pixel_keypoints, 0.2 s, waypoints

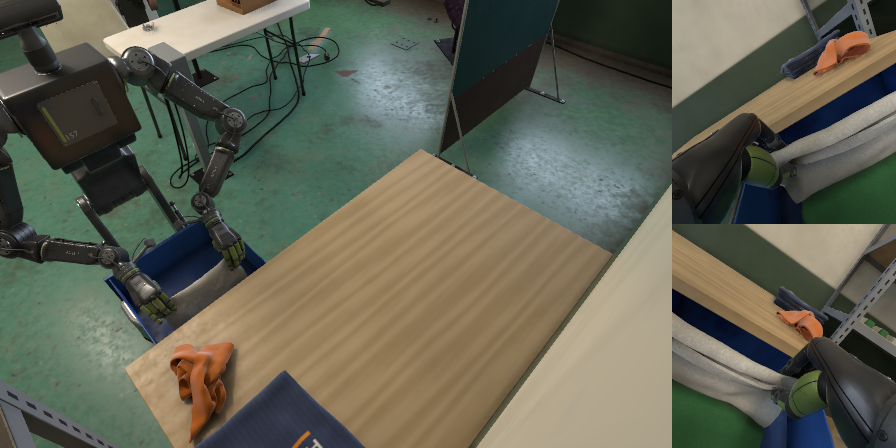R -493 253 1236, 45 74 50, 58 18 -79, 2, tips 16 31 124, 21 49 125, 4 47 125, -13 47 122, -28 89 109. L -335 133 1329, 24 89 37, -58 -17 79, 5, tips 15 -32 126, 21 -52 126, 5 -52 126, -12 -44 120, -27 -48 109. Base. Camera 1849, -5 -65 -76

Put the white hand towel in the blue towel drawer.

R308584511334623509335625515t503532486i497480490m502491494r500500500l500499500 L381512510393560508395562514t504460481i498521491m500511494r500500500l500500500 B500500500
